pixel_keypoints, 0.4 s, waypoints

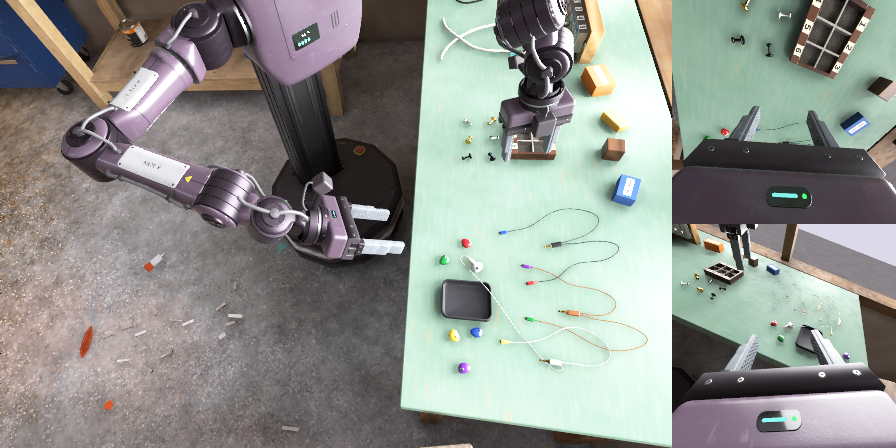R 91 11 722, 95 8 31, 19 65 -74, 76. L 371 -144 806, 21 56 80, 97 -21 -11, 68. Camera 783, -15 -49 -86

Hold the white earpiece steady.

R486500500547494477555522524 L684344498693422480667417497
